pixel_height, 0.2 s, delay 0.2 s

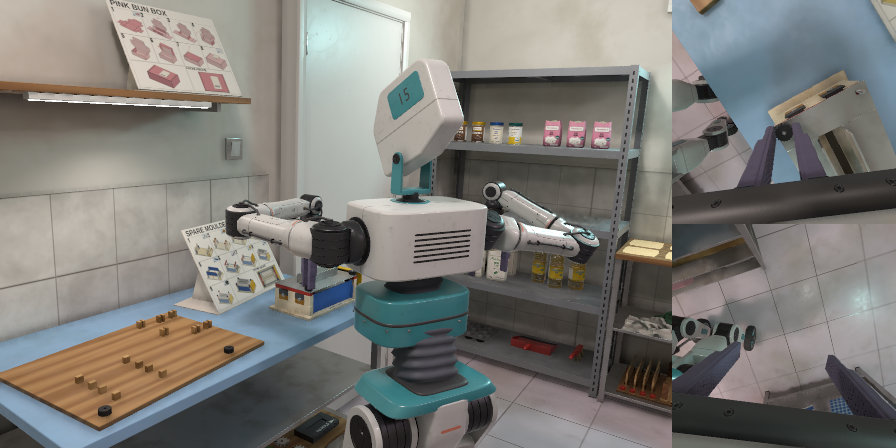R 508 463 1697, 0 100 0, 88 0 48, 128. L -73 519 1669, 0 100 0, -54 0 84, 26. Base. Camera 635, 1 19 98, 100 -3 0

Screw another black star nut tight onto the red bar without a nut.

R487269172500500500500 L308283115500604500487 B500500500
